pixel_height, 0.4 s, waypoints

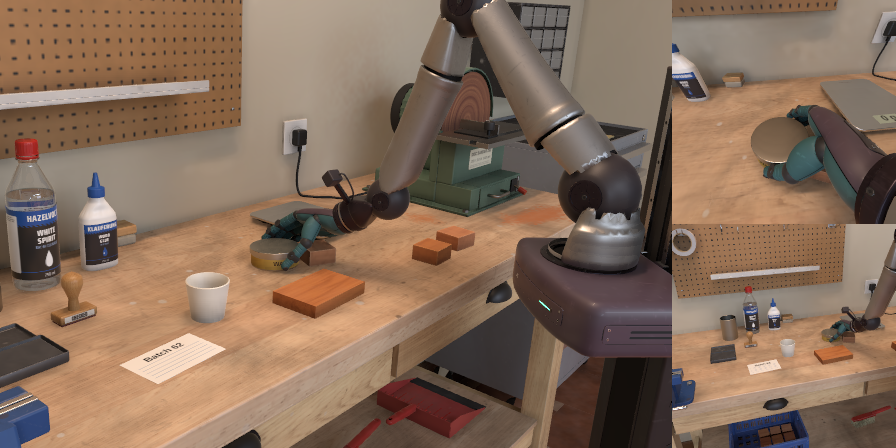R -79 468 1259, -61 76 -21, -46 -12 88, 87, tips 20 7 126, 21 114 120, 3 104 125, -12 115 117, -28 112 97. Camera 490, 2 30 95, 100 -5 0

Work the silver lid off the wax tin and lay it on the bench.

R285249031500500500485t500519499i500500500m501482500
